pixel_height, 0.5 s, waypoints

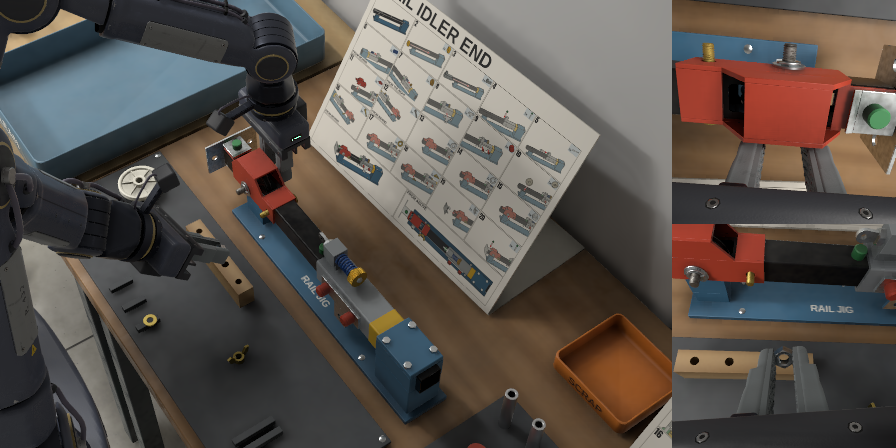R -164 1109 853, 62 70 36, 61 -14 -78, 13. L -86 1122 1016, 0 100 0, -57 0 82, 27. Base. Camera 1206, 0 78 63, 100 0 0

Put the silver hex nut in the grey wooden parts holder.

R214300062471512565487 L291170102 B500500500
